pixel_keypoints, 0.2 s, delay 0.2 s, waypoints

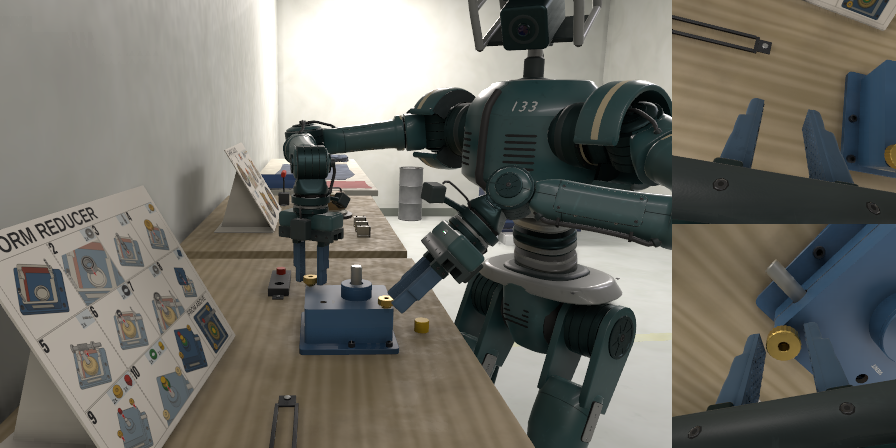R -46 96 1060, 0 98 20, 88 10 -47, 35. L 90 102 801, -71 69 12, -3 -20 98, 35. Base. Camera 392, 1 -98 -20

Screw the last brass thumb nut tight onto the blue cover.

R474481500470575492479577508 L626519500560598500566617500 B500500500
